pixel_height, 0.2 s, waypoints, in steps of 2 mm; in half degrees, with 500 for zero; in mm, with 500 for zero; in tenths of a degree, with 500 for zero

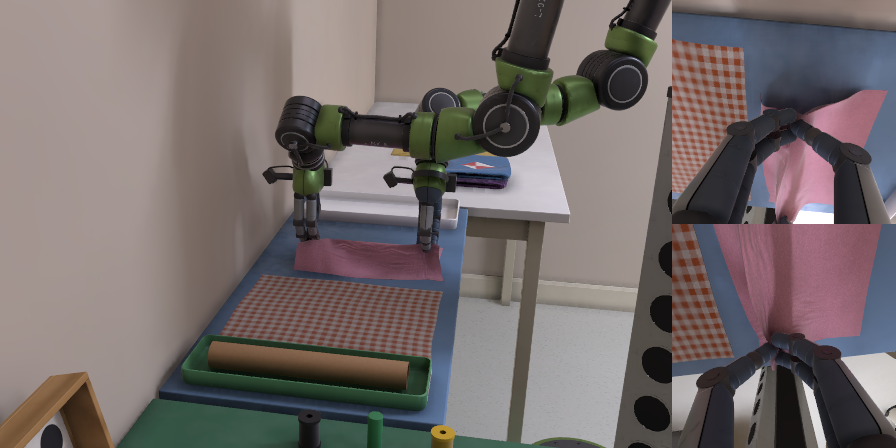R 174 524 1342, 1 100 4, 21 -4 98, 0, tips 0 -17 143, 12 -5 144, -12 -4 144. L -45 525 1362, -1 100 -4, 20 4 98, 0, tips 0 16 142, 12 5 144, -12 8 142. Base. Camera 1365, 0 34 94, 100 -1 0

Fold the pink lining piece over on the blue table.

R426238421496500501500t500511496i500491494m500490495 L309233421497500501500t500489496i500509495m500504497 B500500500
